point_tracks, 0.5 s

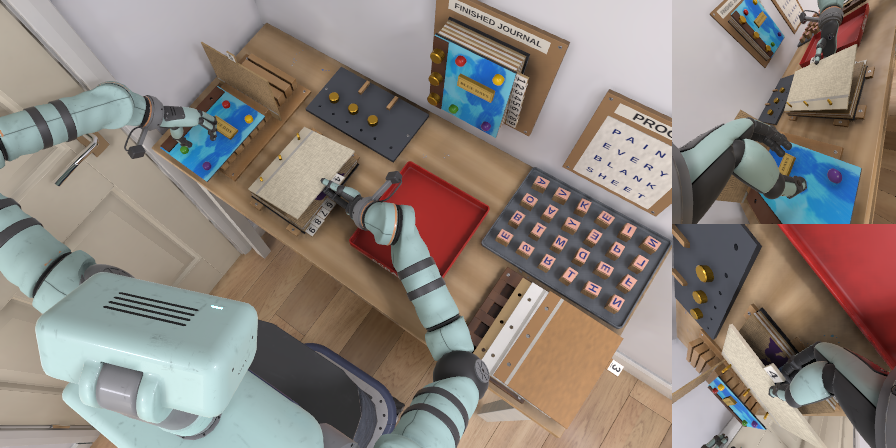R -21 -83 1079, -81 -56 20, 7 24 97, 0, tips 14 34 104, 19 45 104, 5 45 106. L -287 -179 1092, 12 36 93, -91 41 -4, 38, tips 12 -14 104, 20 -65 106, 5 -65 105. Base. Camera 1029, -12 -36 -92
0: (372.1, 215.0, 1.055)
1: (324.3, 181.4, 1.069)
2: (325.1, 184.5, 1.088)
3: (0.014, 0.034, 0.104)
4: (0.019, 0.045, 0.104)
5: (0.005, 0.045, 0.106)
10: (175.4, 105.4, 0.981)
11: (186.0, 143.3, 1.091)
12: (211.3, 132.3, 1.093)
13: (0.012, -0.014, 0.104)
14: (0.020, -0.065, 0.106)
15: (0.005, -0.065, 0.105)
base: (0.000, 0.000, 0.000)

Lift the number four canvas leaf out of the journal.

0: (372.1, 215.2, 1.055)
1: (324.3, 180.8, 1.062)
2: (324.7, 183.6, 1.082)
3: (0.019, 0.075, 0.075)
4: (0.016, 0.029, 0.095)
5: (0.003, 0.023, 0.091)
10: (175.4, 104.9, 0.982)
11: (186.0, 142.9, 1.092)
12: (211.4, 131.8, 1.094)
14: (0.020, -0.064, 0.105)
15: (0.005, -0.064, 0.105)
